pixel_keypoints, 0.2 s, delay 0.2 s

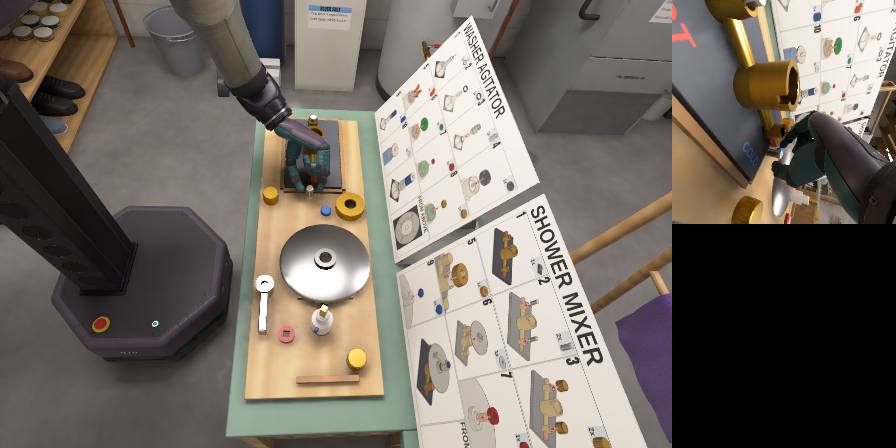R -52 -78 784, 1 96 26, 99 -5 13, 12, tips 15 28 124, 15 66 126, 7 43 74, -10 41 66, -21 39 59. Base. Camera 668, 9 -53 -84

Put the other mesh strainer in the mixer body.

R472353503466443503479442502t500503501i501494500m500501499r500500499l500500500 B500500500
